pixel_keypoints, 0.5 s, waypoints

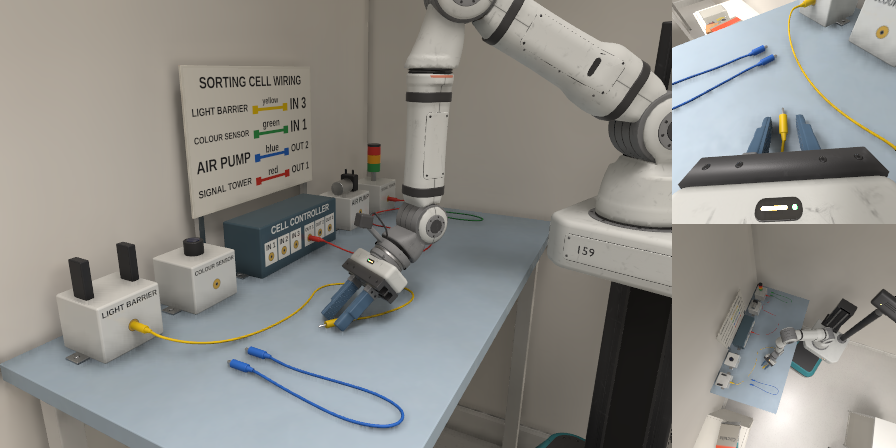R 0 155 845, -67 72 -18, -49 -25 83, 34. Base. Camera 406, -1 -96 -29

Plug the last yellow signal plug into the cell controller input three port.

R547558500502640518496632484 B500500500
